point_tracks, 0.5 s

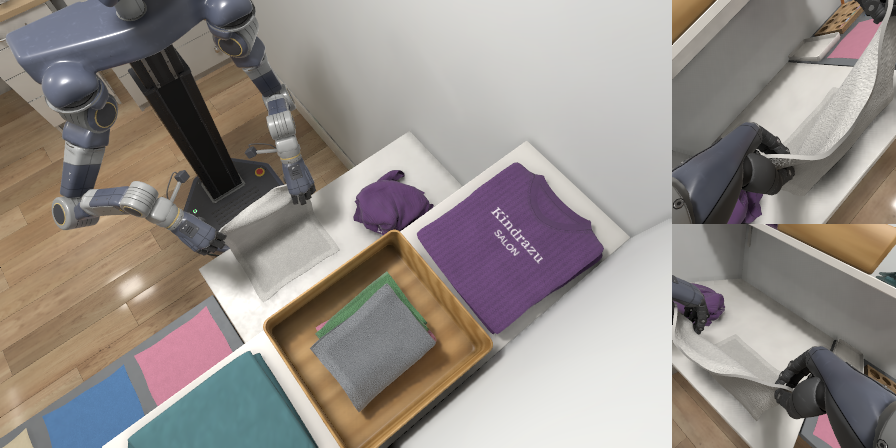R -326 32 1136, 20 18 96, 78 56 -27, 0, tips 16 43 123, 21 56 125, 4 55 124, -12 51 122, -28 53 109. L -120 -82 1249, 1 40 92, -34 -86 38, 0, tips 17 -41 123, 22 -58 126, 4 -54 125, -12 -49 122, -28 -51 109. Base. Camera 1286, 0 -37 -93
0: (194.8, 227.0, 1.020)
1: (215.2, 232.4, 1.139)
2: (220.3, 236.5, 1.133)
3: (0.016, 0.043, 0.123)
4: (0.021, 0.056, 0.125)
5: (0.004, 0.055, 0.124)
6: (-0.012, 0.051, 0.122)
7: (-0.028, 0.053, 0.109)
10: (291.4, 176.4, 1.139)
11: (294.8, 193.5, 1.253)
12: (296.8, 198.9, 1.245)
13: (0.017, -0.041, 0.123)
14: (0.022, -0.058, 0.126)
15: (0.004, -0.054, 0.125)
16: (-0.012, -0.049, 0.122)
17: (-0.028, -0.051, 0.109)
base: (0.000, 0.000, 0.000)

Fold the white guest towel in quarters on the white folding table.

0: (195.4, 225.5, 1.040)
1: (214.0, 230.4, 1.159)
2: (219.1, 234.5, 1.154)
3: (0.018, 0.059, 0.116)
4: (0.020, 0.046, 0.121)
5: (0.005, 0.052, 0.123)
10: (289.3, 176.3, 1.158)
11: (292.4, 192.0, 1.273)
12: (294.4, 197.5, 1.266)
13: (0.017, -0.059, 0.116)
14: (0.021, -0.043, 0.120)
15: (0.005, -0.050, 0.123)
